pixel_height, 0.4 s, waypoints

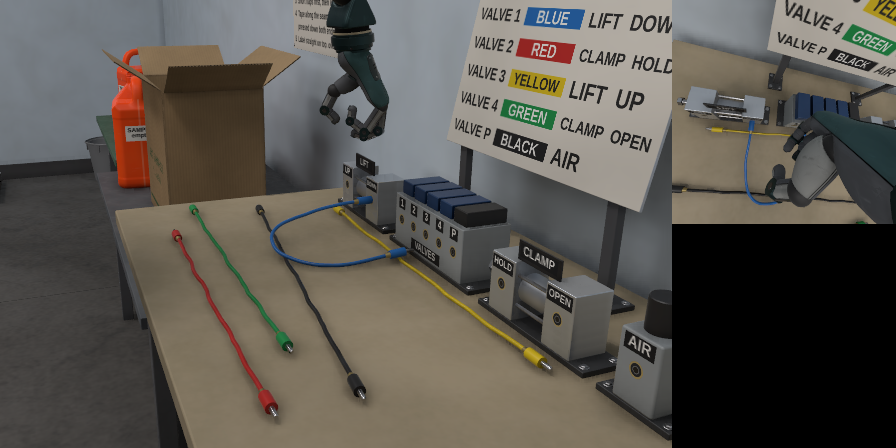R 10 221 1124, -51 84 19, 83 54 -16, 13, tips 17 27 107, 17 67 108, 6 43 74. Base. Camera 406, 0 32 95, 100 -1 0

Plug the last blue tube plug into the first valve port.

R336137172505562504499t500500500i500500500m500500500 B500500500
